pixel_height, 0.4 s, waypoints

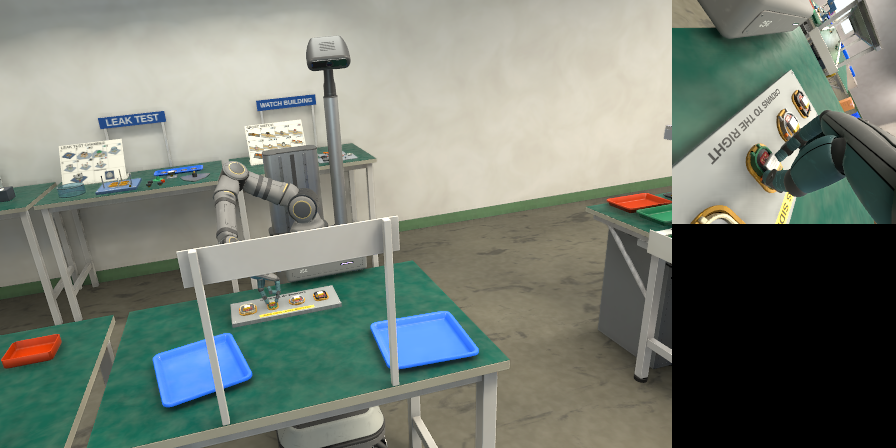R -267 742 1392, 5 98 -19, 97 0 23, 7, tips 13 26 105, 13 53 106, 5 37 58. Base. Camera 777, -3 34 94, 100 9 0

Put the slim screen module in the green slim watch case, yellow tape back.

R271298036500500500505t500497500i500504500m500500500 B500500500
